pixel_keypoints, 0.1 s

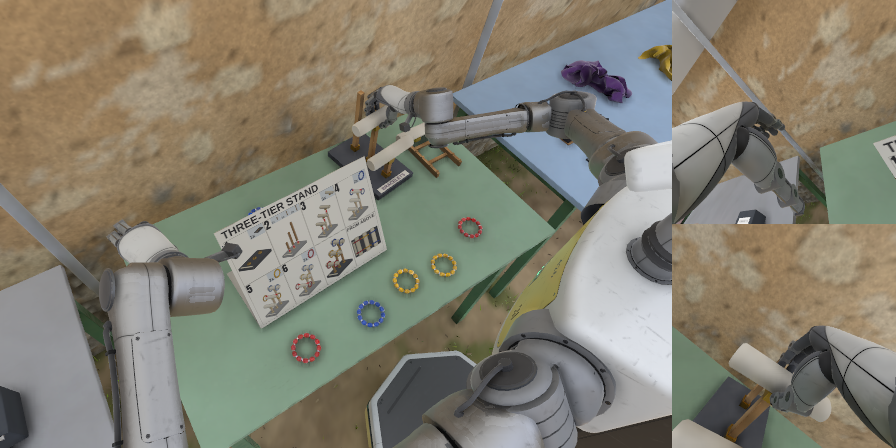R 118 -314 1208, -27 29 92, -61 -79 7, 34, tips 14 23 134, 25 73 136, 6 74 135, -11 74 131. L -326 59 742, -32 31 89, 69 72 0, 104, tips 9 10 133, 25 -112 135, 6 -113 135, -11 -113 131. Base. Camera 1038, 4 -56 -83

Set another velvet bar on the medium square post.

R555307504542350504534334503t500523494i499487497m500494498r500497499 L314520500343584500296511500 B500500500
